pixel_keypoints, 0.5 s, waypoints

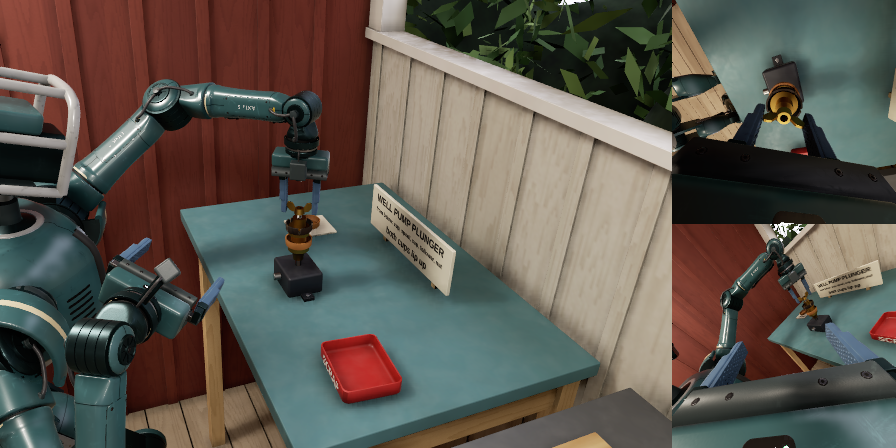R -226 62 889, 21 -38 90, 88 48 0, 110. L -76 -36 1275, -6 89 46, 99 9 -6, 52. Base. Camera 748, 5 -89 -46

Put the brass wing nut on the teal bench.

R304624500 L463369500475454495447446505
